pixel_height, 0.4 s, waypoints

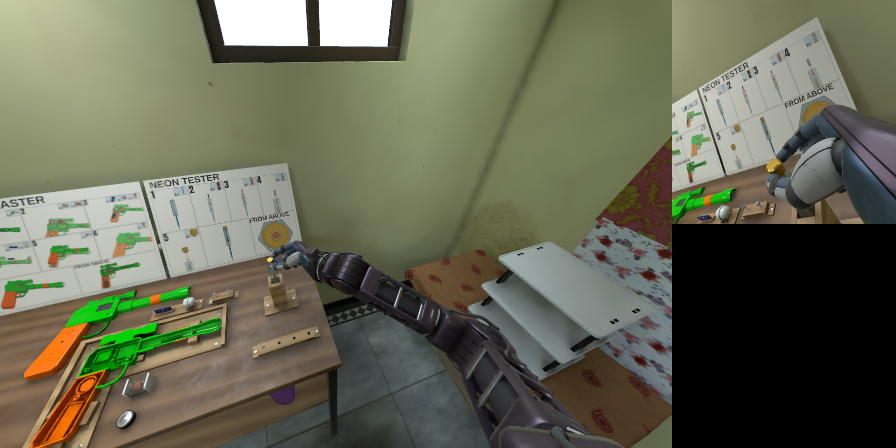R -150 391 370, -94 34 -8, -9 0 100, 6, tips 11 27 103, 13 54 105, 6 38 53, -9 35 47, -18 35 43. Base. Camera 561, 0 60 80, 100 0 0

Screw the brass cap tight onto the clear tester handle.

R279254186502492489513t501490502i500507501m500499506r500499505l501498505
